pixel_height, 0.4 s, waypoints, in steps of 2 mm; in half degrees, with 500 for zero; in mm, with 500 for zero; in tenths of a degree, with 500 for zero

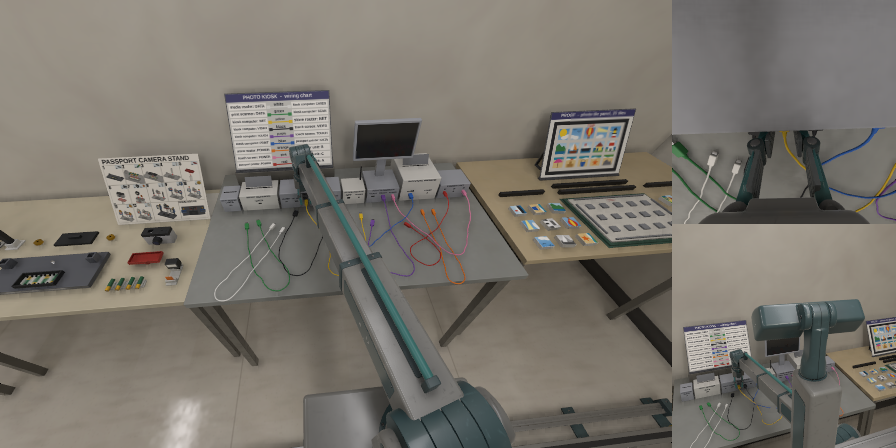R -129 752 839, 0 100 4, 100 0 10, 24. Base. Camera 1659, 0 73 68, 100 0 0

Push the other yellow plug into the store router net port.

R313198466500501501505 B500500500
